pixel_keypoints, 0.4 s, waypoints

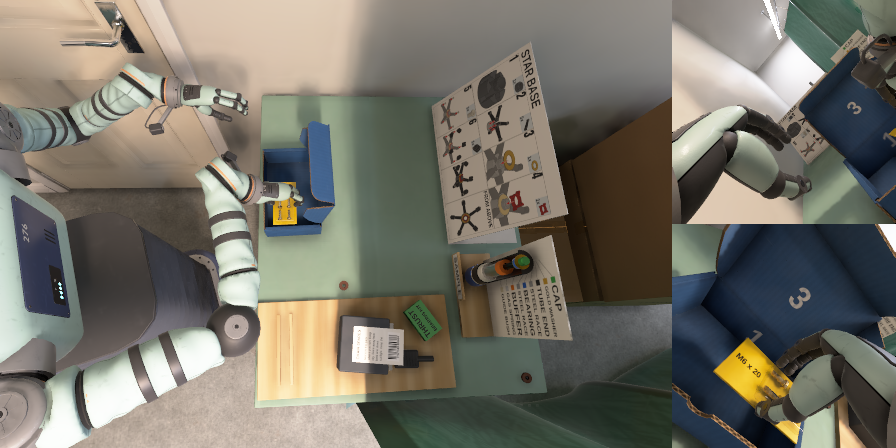R -126 -56 885, 5 27 96, 100 -6 -3, 43, tips 13 11 105, 18 66 105, 4 67 105. L -228 -249 821, 62 23 75, -79 16 60, 43, tips 12 -11 104, 18 -67 106, 4 -67 105. Base. Camera 930, 7 -27 -96

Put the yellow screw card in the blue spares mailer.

R448447561447474553466471554t501513499i500492499m500495499 L350295500392342497407329502t500500501i500500500m500500500 B500500500
